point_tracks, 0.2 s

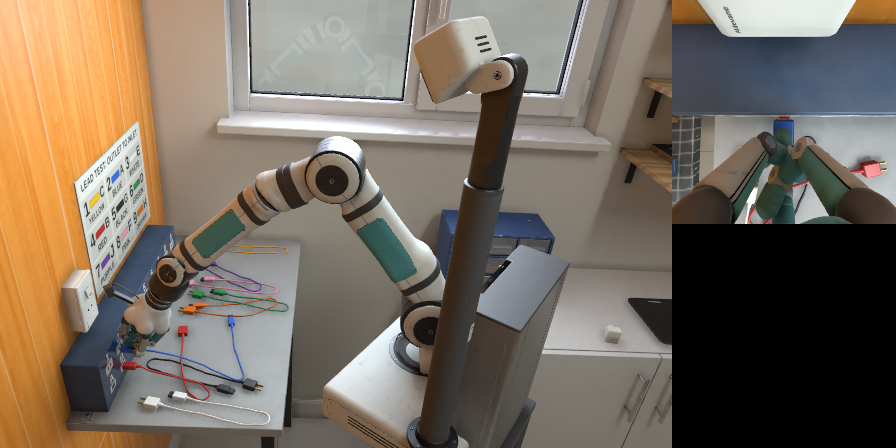R -467 275 1214, -55 73 39, 67 11 74, 19, tips 0 24 108, -22 9 82, -8 19 138, 4 -7 129, -15 12 140. Base. Camera 944, 5 -88 -48
0: (150.9, 308.9, 1.167)
1: (120.2, 345.0, 1.199)
2: (136.8, 344.0, 1.228)
3: (0.000, 0.024, 0.108)
4: (-0.022, 0.009, 0.082)
5: (-0.008, 0.019, 0.138)
6: (0.004, -0.007, 0.129)
7: (-0.015, 0.012, 0.140)
base: (0.000, 0.000, 0.000)

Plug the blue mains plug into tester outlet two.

0: (153.5, 310.2, 1.167)
1: (121.4, 345.1, 1.200)
2: (137.4, 344.5, 1.228)
3: (0.000, 0.028, 0.100)
4: (-0.020, 0.007, 0.094)
5: (-0.006, 0.007, 0.135)
6: (0.009, -0.012, 0.122)
7: (0.008, 0.005, 0.127)
